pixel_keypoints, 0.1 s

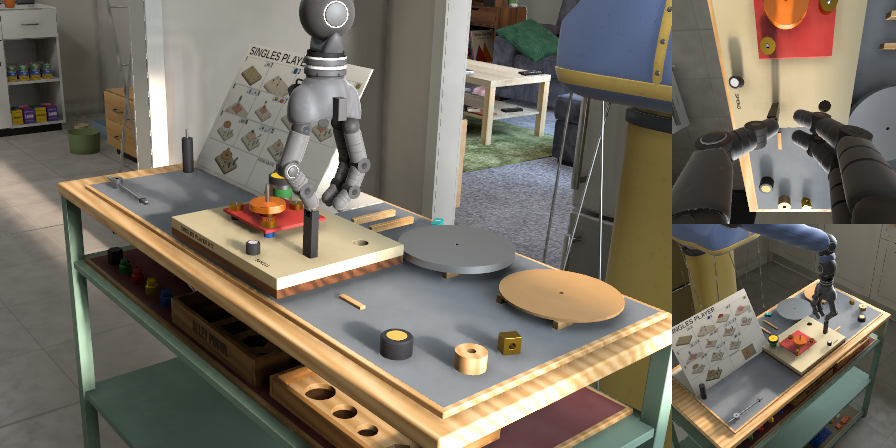R -21 -41 1196, -3 95 32, 85 -14 51, 18, tips 0 -18 174, 15 21 178, -15 22 178. Base. Camera 500, 3 -94 -33

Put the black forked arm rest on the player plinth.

R488356507474478507499471509t500494503i500500500m500500500 B500500500
